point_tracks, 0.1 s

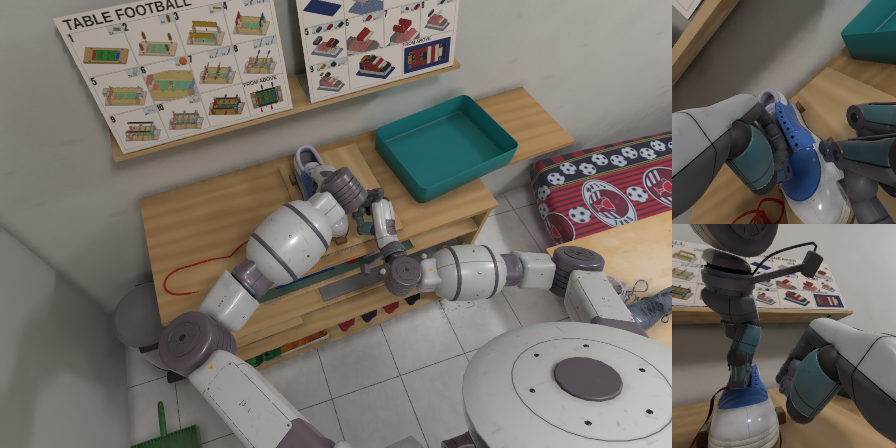R 50 -57 1169, -60 -36 72, 28 -93 -23, 0, tips 29 54 100, 26 59 153, 9 55 93. L -39 -68 1189, -18 49 85, 32 85 -42, 0, tips 25 -50 133, 28 -66 135, 8 -56 79. Base. Camera 1826, 0 -54 -84
0: (382.4, 217.6, 1.083)
1: (352.1, 205.9, 1.171)
2: (354.2, 199.1, 1.167)
3: (0.029, 0.054, 0.100)
4: (0.026, 0.059, 0.153)
5: (0.009, 0.055, 0.093)
10: (328.3, 174.0, 1.087)
11: (322.4, 202.0, 1.185)
12: (320.3, 196.2, 1.193)
13: (0.025, -0.050, 0.133)
14: (0.028, -0.066, 0.135)
15: (0.008, -0.056, 0.079)
base: (0.000, 0.000, 0.000)

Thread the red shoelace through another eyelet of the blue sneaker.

0: (393.2, 209.4, 1.066)
1: (359.6, 202.7, 1.153)
2: (361.3, 195.5, 1.150)
3: (0.029, 0.055, 0.100)
4: (0.026, 0.060, 0.153)
10: (328.8, 173.7, 1.085)
11: (322.8, 201.8, 1.183)
12: (320.7, 195.9, 1.191)
13: (0.026, -0.059, 0.128)
14: (0.029, -0.058, 0.131)
15: (0.008, -0.056, 0.078)
